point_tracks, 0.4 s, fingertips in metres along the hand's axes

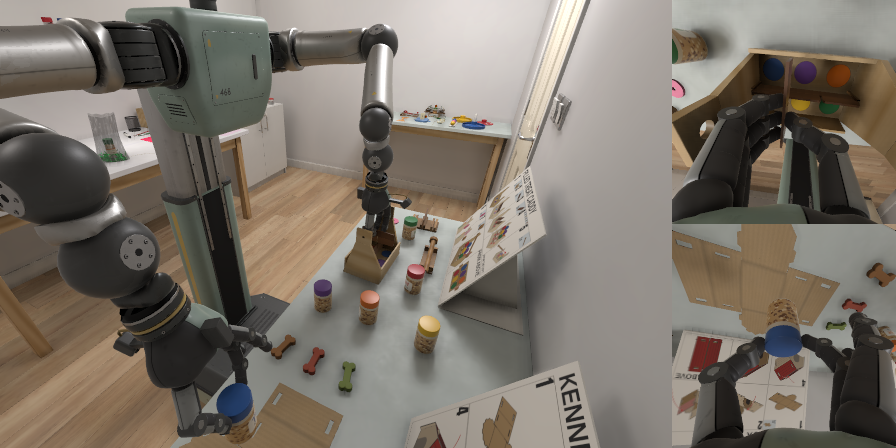R -136 225 388, 32 83 46, 10 -51 86, 38, tips 0 -30 145, 23 79 145, 0 26 146, -23 79 145. L 113 19 883, 4 80 60, -50 54 -68, 0, tips 0 8 144, 23 -7 146, 0 -7 146, -23 -7 146. Base. Camera 566, 2 -86 -51
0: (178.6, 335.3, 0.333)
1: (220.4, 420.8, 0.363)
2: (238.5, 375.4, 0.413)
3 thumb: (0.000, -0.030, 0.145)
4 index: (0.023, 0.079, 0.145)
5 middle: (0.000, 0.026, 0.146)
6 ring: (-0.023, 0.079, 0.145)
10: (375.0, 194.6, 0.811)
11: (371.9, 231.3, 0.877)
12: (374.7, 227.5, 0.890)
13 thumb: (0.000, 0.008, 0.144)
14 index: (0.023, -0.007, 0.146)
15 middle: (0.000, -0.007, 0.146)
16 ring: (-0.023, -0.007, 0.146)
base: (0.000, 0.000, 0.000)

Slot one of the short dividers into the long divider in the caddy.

0: (178.7, 335.3, 0.333)
1: (222.9, 414.4, 0.369)
2: (236.4, 380.7, 0.406)
3 thumb: (0.000, -0.023, 0.143)
5 middle: (0.000, 0.015, 0.144)
10: (375.4, 197.4, 0.816)
11: (372.4, 233.3, 0.884)
12: (375.2, 229.5, 0.897)
13 thumb: (0.000, -0.019, 0.127)
14 index: (0.023, 0.010, 0.137)
15 middle: (0.000, 0.010, 0.137)
16 ring: (-0.023, 0.010, 0.138)
